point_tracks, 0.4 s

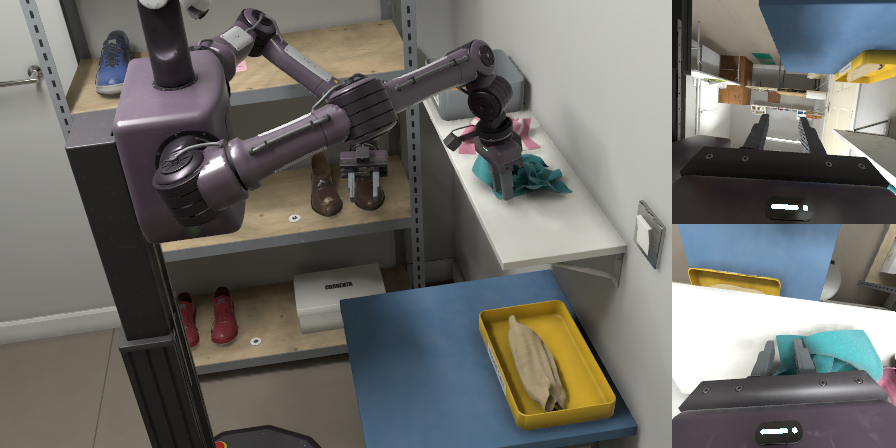R 334 -70 1572, 24 79 57, -31 -49 81, 27. L 64 -65 1814, -2 80 -60, 100 -4 -9, 42. Base. Camera 1207, -9 -82 -57
0: (495.0, 137.2, 1.504)
1: (508.0, 193.6, 1.553)
2: (496.5, 182.9, 1.592)
10: (363.0, 155.7, 1.886)
11: (376.4, 194.1, 1.811)
12: (349.5, 195.2, 1.817)
base: (0.000, 0.000, 0.000)

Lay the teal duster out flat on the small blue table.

0: (494.9, 137.1, 1.504)
1: (507.9, 193.6, 1.553)
2: (496.4, 182.9, 1.591)
10: (363.4, 170.0, 1.894)
11: (377.1, 205.8, 1.811)
12: (348.8, 206.9, 1.817)
